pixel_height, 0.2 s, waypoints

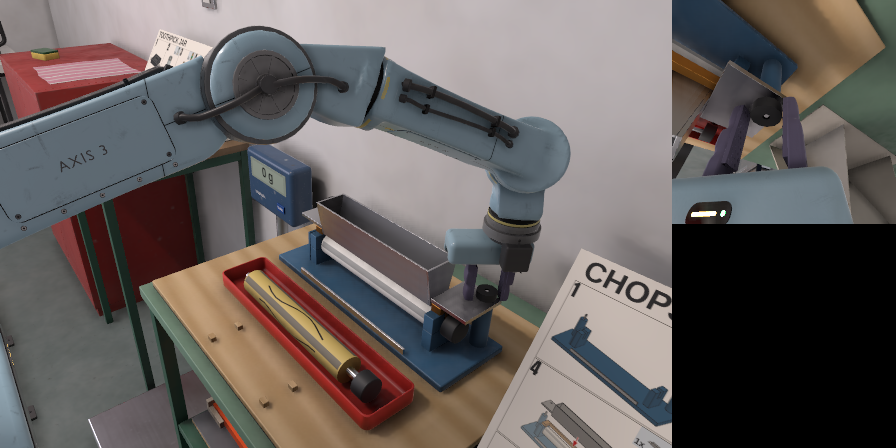R 223 418 566, 0 100 0, 100 0 -2, 35. Base. Camera 533, 0 49 87, 100 -1 0

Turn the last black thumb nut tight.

R495286115500446500500
